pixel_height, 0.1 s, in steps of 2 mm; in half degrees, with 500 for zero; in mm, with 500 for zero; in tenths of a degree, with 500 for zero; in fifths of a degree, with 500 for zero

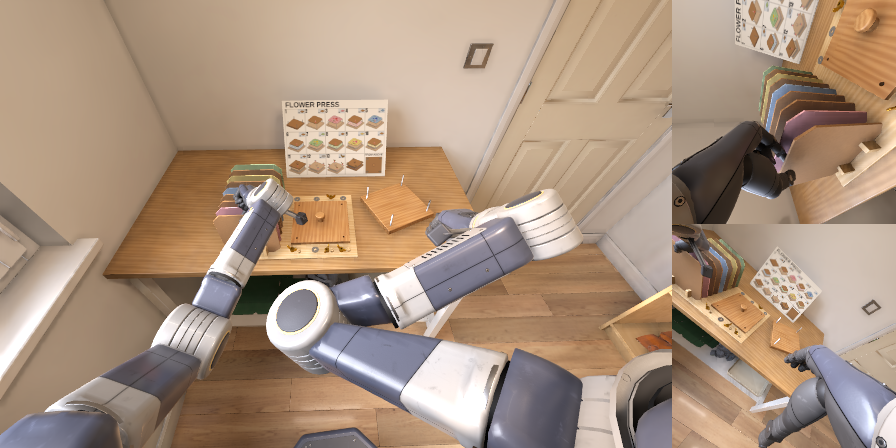R 212 456 334, 0 100 0, -11 0 99, 96, tips 15 -12 123, 21 106 124, 4 106 125, -13 107 122, -28 104 102. L -263 581 554, -65 76 -3, 4 0 -100, 4, tips 15 -33 124, 15 -61 125, 6 -44 75, -10 -40 66, -22 -39 59. Base. Head -6 48. Camera 1561, 0 74 67, 100 0 0

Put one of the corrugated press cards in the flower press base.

R441252552500500500500 L243215490500500500496t500496500i500504500m500500500r500500500l500500501
